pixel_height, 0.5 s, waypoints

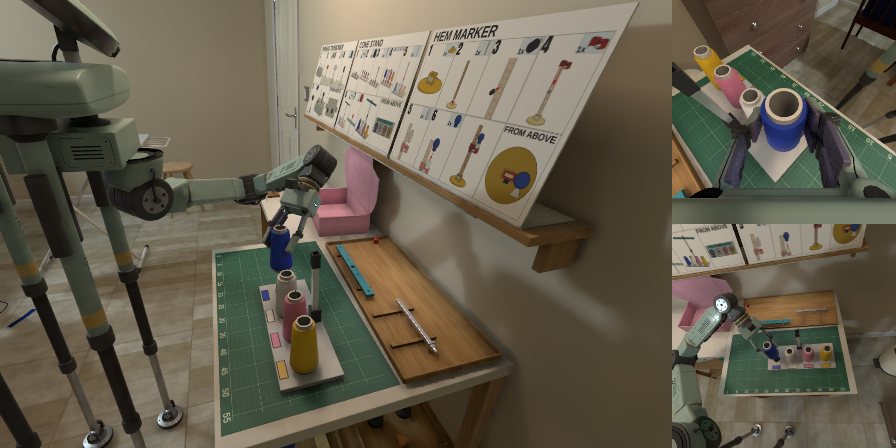R -119 388 698, -35 65 -68, -89 0 45, 49. Base. Camera 549, 2 43 90, 100 -4 0

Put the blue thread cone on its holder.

R279249140501500499491 B500500500
